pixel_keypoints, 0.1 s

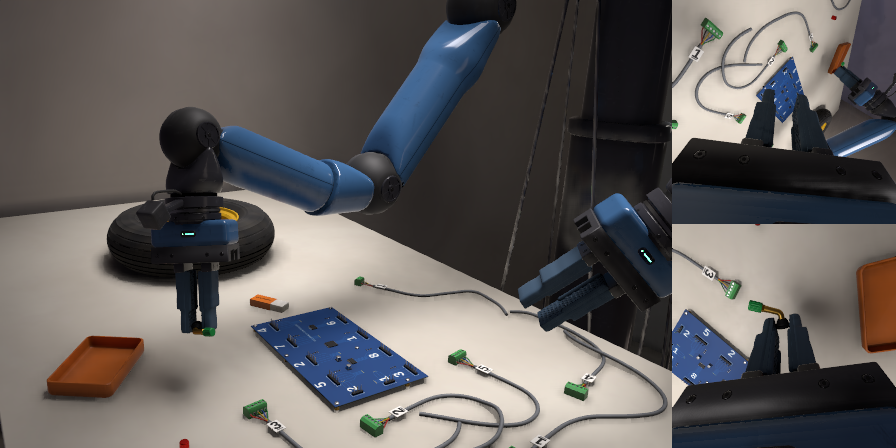R -167 119 753, 4 100 1, -99 4 12, 14. L 206 81 620, -72 57 38, -66 -73 -16, 22. Base. Camera 1222, 2 -96 -29

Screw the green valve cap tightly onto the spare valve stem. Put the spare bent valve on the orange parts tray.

R327493507333638516318637514 L812518500690596500715641500 B500500500
